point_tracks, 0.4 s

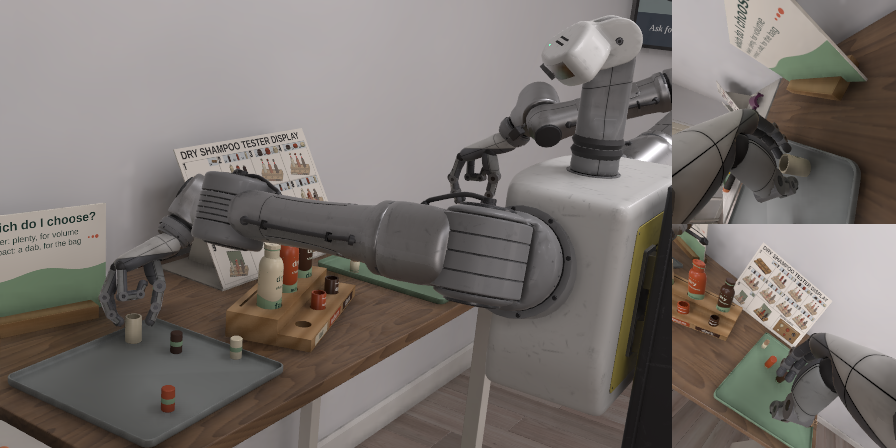R 279 -53 1826, -8 96 29, -83 -22 52, 37, tips 14 24 134, 26 77 136, 7 78 136, -11 44 71. L -344 159 1526, -1 100 -9, 92 4 39, 36, tips 14 -24 134, 26 -77 135, 7 -76 135, -11 -43 72. Base. Camera 1497, 7 -96 -28
0: (478.5, 139.5, 1.792)
1: (484.1, 200.1, 1.812)
2: (458.8, 194.3, 1.841)
3: (0.014, 0.024, 0.134)
4: (0.026, 0.077, 0.136)
5: (0.007, 0.078, 0.136)
6: (-0.011, 0.044, 0.071)
10: (135.1, 246.1, 1.537)
11: (149.6, 316.3, 1.537)
12: (116.6, 316.3, 1.515)
13: (0.014, -0.024, 0.134)
14: (0.026, -0.077, 0.135)
15: (0.007, -0.076, 0.135)
16: (-0.011, -0.043, 0.072)
base: (0.000, 0.000, 0.000)

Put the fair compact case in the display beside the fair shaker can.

0: (478.6, 139.5, 1.792)
1: (484.2, 200.1, 1.812)
2: (458.8, 194.4, 1.841)
4: (0.026, 0.078, 0.136)
5: (0.008, 0.078, 0.136)
10: (135.2, 247.2, 1.537)
11: (144.9, 317.4, 1.534)
12: (121.1, 317.3, 1.519)
13: (0.015, -0.037, 0.132)
14: (0.026, -0.069, 0.134)
15: (0.007, -0.068, 0.134)
16: (-0.011, -0.043, 0.070)
